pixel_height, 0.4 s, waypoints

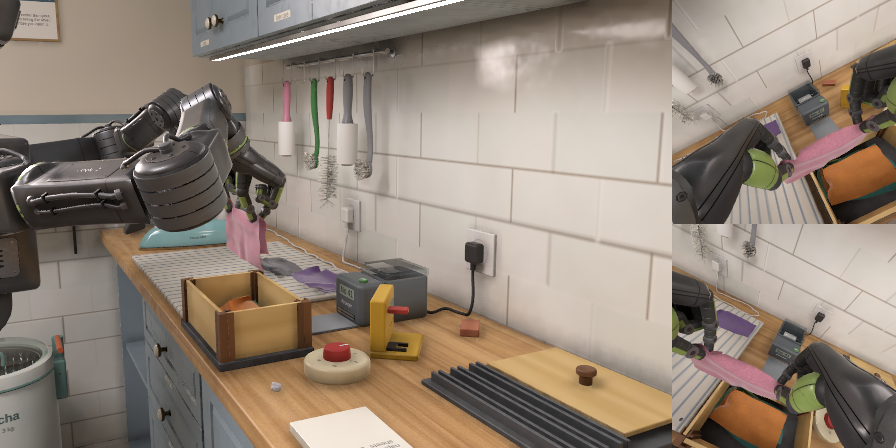R -143 183 1154, -14 96 23, 90 3 44, 0, tips 16 41 123, 16 55 124, 7 45 63, -11 43 56, -22 42 51. L -203 183 1275, 9 97 -24, -90 -3 -43, 0, tips 15 -39 124, 16 -54 125, 7 -45 63, -10 -43 56, -22 -42 51. Base. Camera 406, 0 17 99, 100 1 0

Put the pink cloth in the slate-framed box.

R264224214502500497501t501513495i502489495m500500500r500500500l501499501 L238214213501500499500t502484494i503513494m500500500r500500500l500500500 B500500500
